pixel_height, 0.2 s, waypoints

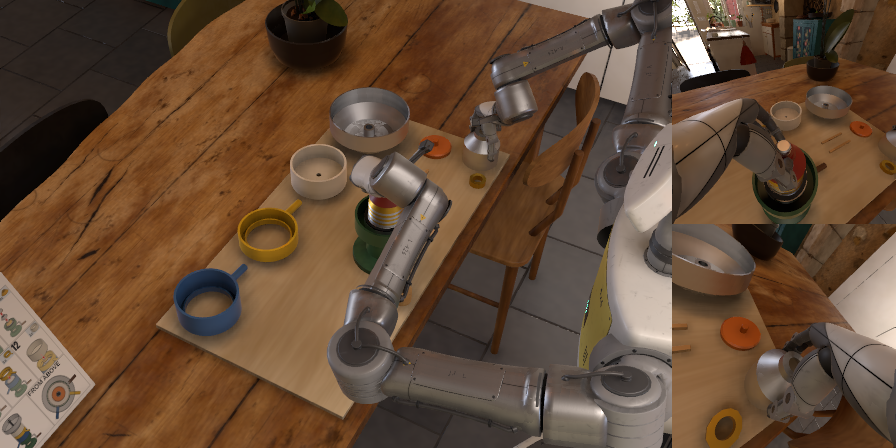R 338 1334 1534, 0 100 0, -18 0 98, 78, tips 11 4 134, 26 99 136, 7 98 135, -11 47 60. L 92 1179 1231, 35 85 39, 77 -2 -64, 15, tips 16 -29 122, 18 -71 124, 7 -48 68, -11 -46 61. Base. Camera 1396, -1 72 69, 100 1 0

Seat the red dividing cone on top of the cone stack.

R482143062500500500485t496521499i499492501m500489499r500500500 L387188207500500500485t499497499i501505499m500500500r500500500 B500500500
